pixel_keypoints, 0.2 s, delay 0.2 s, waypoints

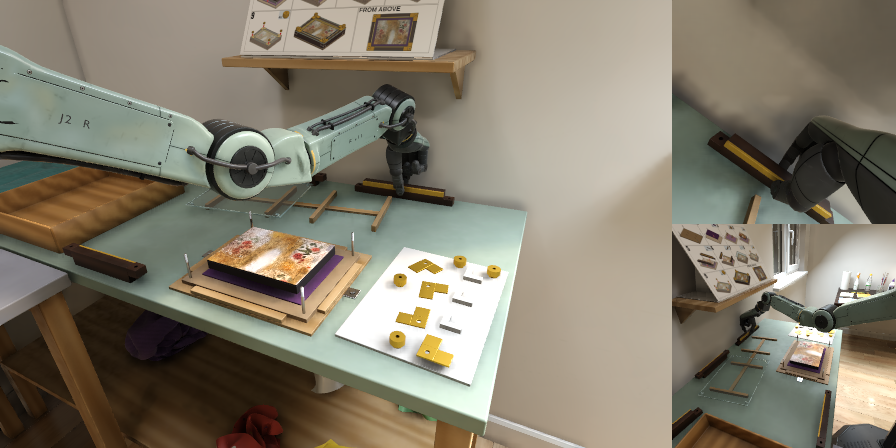R 162 -96 991, 9 83 55, 44 -53 72, 6, tips 19 38 148, 21 74 150, 8 52 88, -14 48 78. Base. Camera 411, -3 -89 -46

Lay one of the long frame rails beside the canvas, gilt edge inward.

R565369500564441502567436497t502518494i503483494m500500496r500500496 B500500501
